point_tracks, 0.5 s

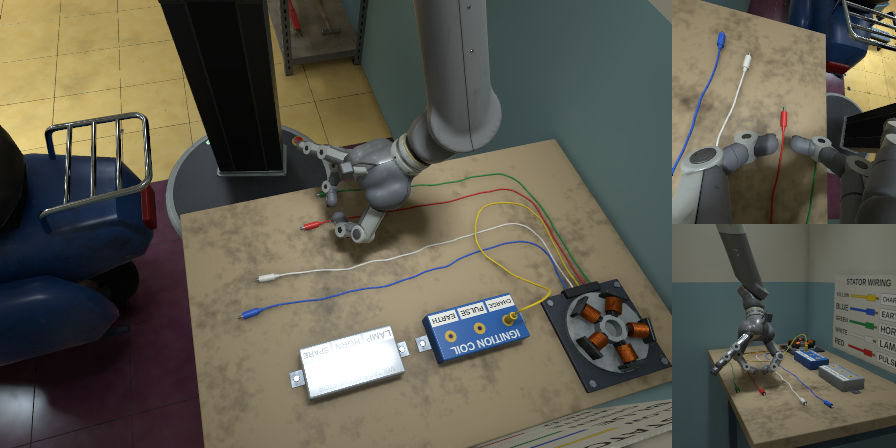R -6 -22 721, -61 42 67, -31 -91 30, 13, tips 0 -19 158, 30 124 157, 0 17 160, -30 125 157. Camera 674, 4 -48 -88
0: (377.9, 176.7, 0.641)
1: (334.3, 219.0, 0.716)
2: (328.7, 202.4, 0.726)
3: (0.000, -0.019, 0.158)
4: (0.030, 0.124, 0.157)
5: (0.000, 0.017, 0.160)
6: (-0.030, 0.125, 0.157)

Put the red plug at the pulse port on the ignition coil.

0: (354.5, 189.9, 0.671)
1: (314.6, 229.5, 0.745)
2: (309.5, 213.6, 0.755)
4: (0.030, 0.125, 0.157)
6: (-0.030, 0.124, 0.157)
